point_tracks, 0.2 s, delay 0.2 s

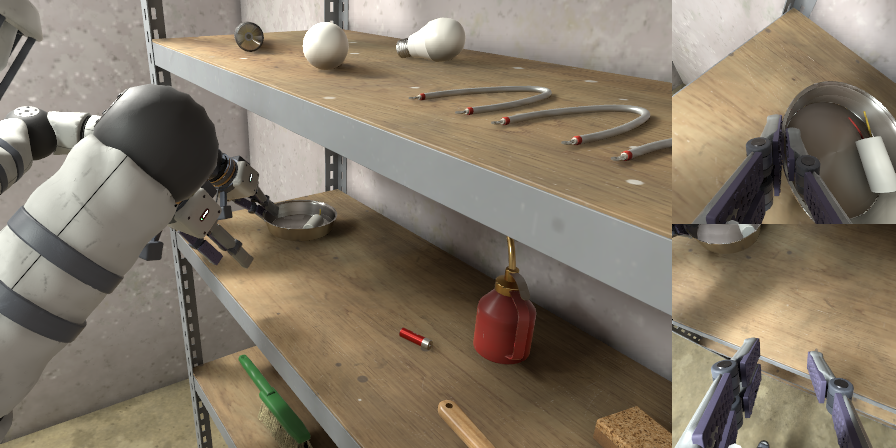R -159 42 853, 37 53 76, 80 24 -55, 44. L -137 -30 1184, 49 43 76, 86 -10 -49, 3. Camera 498, 0 -91 -41
0: (182.3, 206.6, 0.762)
1: (213.7, 245.4, 0.871)
2: (243.6, 257.1, 0.836)
10: (232.3, 180.1, 1.093)
11: (272.9, 207.7, 1.179)
12: (264.0, 209.0, 1.190)

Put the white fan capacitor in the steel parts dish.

0: (182.4, 206.7, 0.762)
1: (213.7, 245.5, 0.871)
2: (243.6, 257.3, 0.836)
10: (241.6, 173.5, 1.132)
11: (276.4, 198.8, 1.227)
12: (268.3, 200.3, 1.235)
